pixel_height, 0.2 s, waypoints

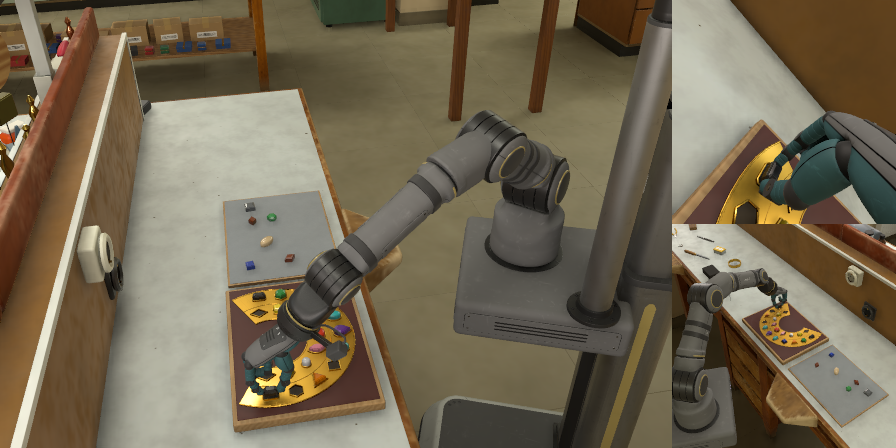R -121 775 684, 0 100 1, -99 0 -17, 10, tips 13 23 104, 13 53 106, 6 37 56. Base. Camera 808, -1 57 82, 100 3 0

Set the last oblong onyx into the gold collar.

R269389028500500500490t500507499i501493498m500500500 B500500500
